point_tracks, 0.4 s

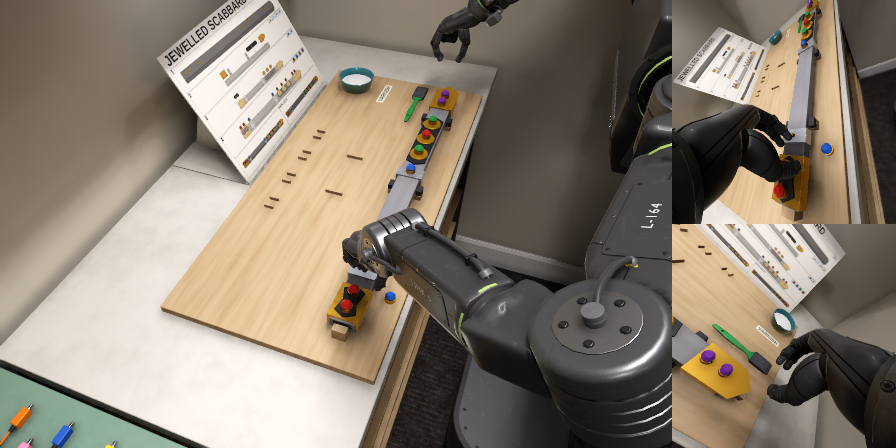R 262 -386 1234, 3 70 72, -93 -24 27, 28, tips 12 19 104, 20 59 105, 6 60 105, -9 34 55, -18 33 50. L 58 78 830, 0 71 71, 27 68 -68, 28, tips 13 -19 104, 20 -59 105, 5 -59 105, -8 -33 55, -18 -33 50. Base. Camera 744, -3 -70 -71
0: (455.3, 4.0, 1.147)
1: (458.9, 57.1, 1.227)
2: (438.2, 53.9, 1.240)
3: (0.012, 0.019, 0.104)
4: (0.020, 0.059, 0.105)
5: (0.006, 0.060, 0.105)
6: (-0.009, 0.034, 0.055)
7: (-0.018, 0.033, 0.050)
10: (377.3, 218.1, 0.746)
11: (377.6, 285.1, 0.814)
12: (367.8, 262.2, 0.847)
13: (0.013, -0.019, 0.104)
14: (0.020, -0.059, 0.105)
15: (0.005, -0.059, 0.105)
16: (-0.008, -0.033, 0.055)
17: (-0.018, -0.033, 0.050)
base: (0.000, 0.000, 0.000)

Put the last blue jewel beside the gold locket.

0: (455.4, 3.9, 1.147)
1: (459.1, 57.1, 1.227)
2: (438.3, 53.9, 1.240)
5: (0.006, 0.061, 0.105)
6: (-0.009, 0.033, 0.055)
7: (-0.018, 0.033, 0.049)
10: (389.6, 215.1, 0.748)
11: (381.0, 281.2, 0.818)
12: (389.7, 258.8, 0.849)
15: (0.005, -0.058, 0.105)
